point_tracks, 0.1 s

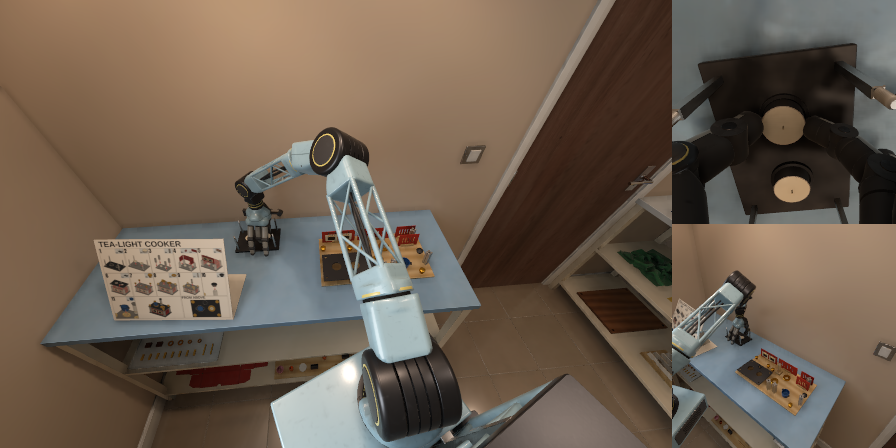R -319 51 1147, 2 72 70, -8 70 -71, 33, tips 0 -30 175, 30 98 176, 0 26 177, -30 96 176. Base. Camera 1758, 0 -71 -70
0: (258.6, 214.7, 1.063)
1: (266.2, 230.1, 1.166)
2: (263.0, 238.5, 1.129)
3: (0.000, -0.030, 0.175)
4: (0.030, 0.098, 0.176)
5: (0.000, 0.026, 0.177)
6: (-0.030, 0.096, 0.176)
base: (0.000, 0.000, 0.000)

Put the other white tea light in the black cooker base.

0: (258.6, 214.9, 1.064)
1: (265.8, 231.4, 1.162)
2: (263.4, 237.6, 1.134)
3: (0.000, -0.029, 0.175)
5: (0.000, 0.025, 0.177)
6: (-0.030, 0.095, 0.176)
